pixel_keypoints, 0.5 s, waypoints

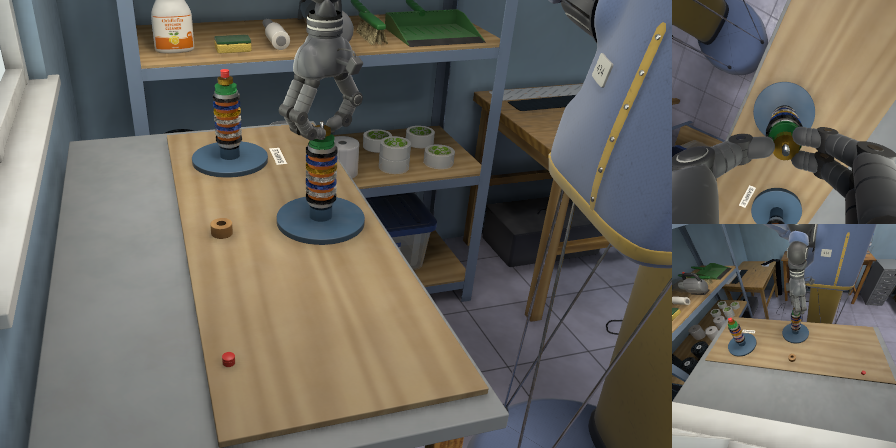R -23 -163 1200, -3 86 51, -77 30 -56, 19, tips 0 -22 158, 15 19 159, -15 20 160. Base. Camera 668, 2 -86 -51

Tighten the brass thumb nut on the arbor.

R486261498494355499475364497t500498500i500503500m500503500 B500500500
